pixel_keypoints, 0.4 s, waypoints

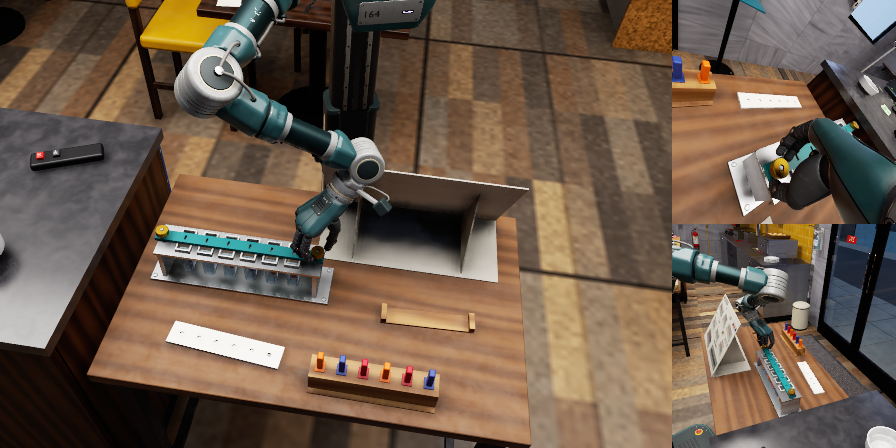R -37 55 1242, -4 66 75, -86 36 -36, 31, tips 15 24 124, 24 70 125, 7 70 125, -10 40 66, -22 39 59. Base. Camera 1099, 4 -66 -75

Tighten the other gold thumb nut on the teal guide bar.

R482480500490533499472544502t500505500i500497500m500495500r500500499l500500500 B500500500
